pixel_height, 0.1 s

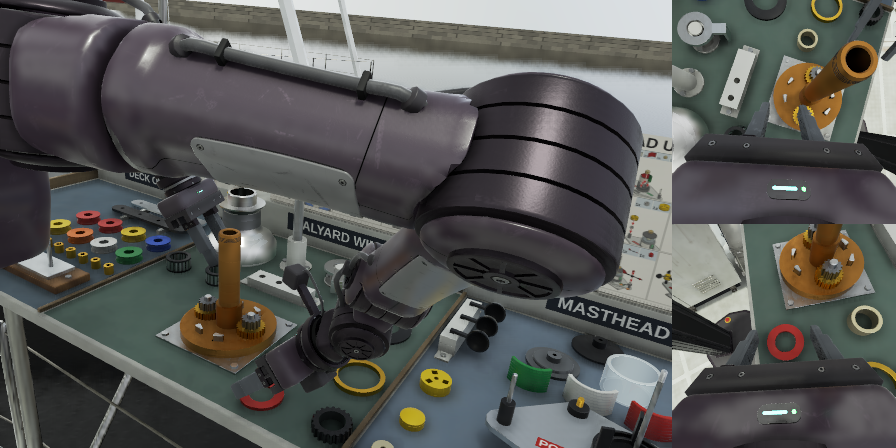R -62 462 596, -56 71 42, 60 0 80, 75. L -165 389 815, 51 84 -15, -29 0 -96, 41. Base. Camera 501, 3 37 93, 100 -8 0

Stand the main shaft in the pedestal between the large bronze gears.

R263373038 L238229138500489502500 B500500500
